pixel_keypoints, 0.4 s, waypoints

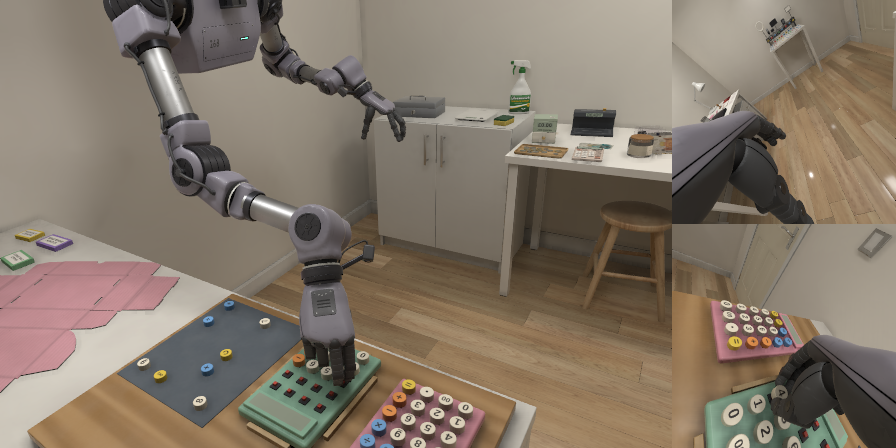R 10 226 746, 7 90 42, 11 41 -90, 14, tips 15 32 124, 22 61 125, 5 60 125, -12 42 56, -28 40 51. L 142 -271 1476, 8 90 42, -91 -10 39, 96, tips 15 12 123, 26 -105 124, 5 -106 125, -16 -106 122, -40 -102 103. Base. Camera 588, -8 -90 -42

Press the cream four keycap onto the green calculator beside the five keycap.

R499623505504711496505724513t501510497i499493498m500496498r500500500l500500500 L543310500 B500500500
